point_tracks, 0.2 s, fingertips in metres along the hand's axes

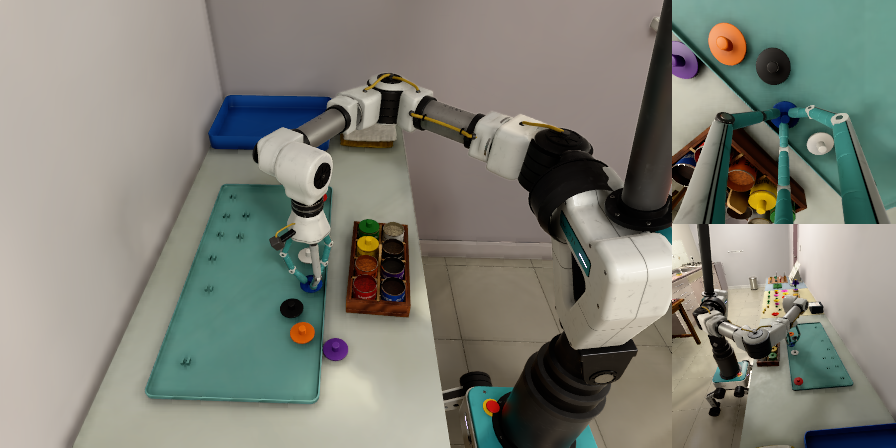R -54 121 952, 0 74 67, -30 -64 71, 15, tips 0 -13 200, 12 7 200, -12 7 200. Base. Camera 753, 0 -74 -67
0: (308.3, 239.1, 0.872)
1: (312.4, 284.9, 0.940)
2: (308.2, 273.1, 0.965)
3 thumb: (0.000, -0.013, 0.200)
4 index: (0.012, 0.007, 0.200)
5 middle: (-0.012, 0.007, 0.200)
base: (0.000, 0.000, 0.000)

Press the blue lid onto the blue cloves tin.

0: (308.2, 239.1, 0.872)
1: (311.5, 282.3, 0.945)
2: (309.0, 275.6, 0.960)
3 thumb: (0.000, -0.007, 0.200)
4 index: (0.009, 0.005, 0.200)
5 middle: (-0.007, 0.004, 0.200)
